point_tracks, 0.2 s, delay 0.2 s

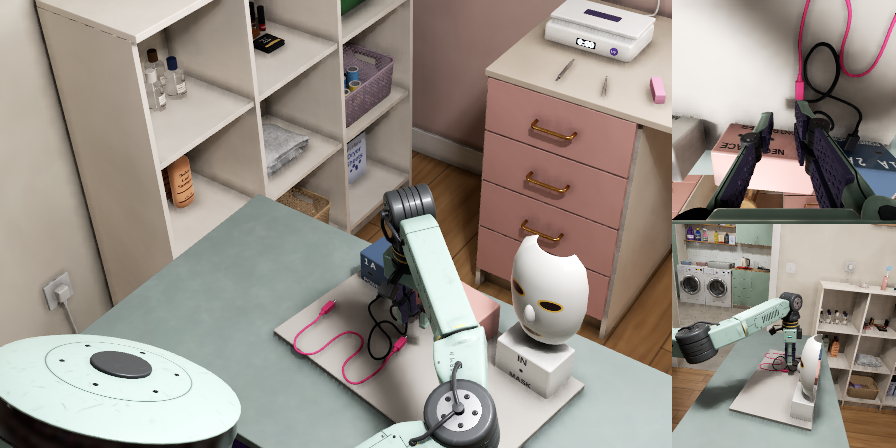R 137 154 1670, 10 72 68, -80 -35 49, 24. Base. Camera 2091, -4 -78 -63
0: (411.9, 264.4, 1.588)
1: (425.5, 318.2, 1.659)
2: (404.2, 308.0, 1.680)
base: (0.000, 0.000, 0.000)

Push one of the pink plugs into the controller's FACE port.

0: (410.1, 267.3, 1.588)
1: (423.6, 321.3, 1.659)
2: (402.2, 311.1, 1.680)
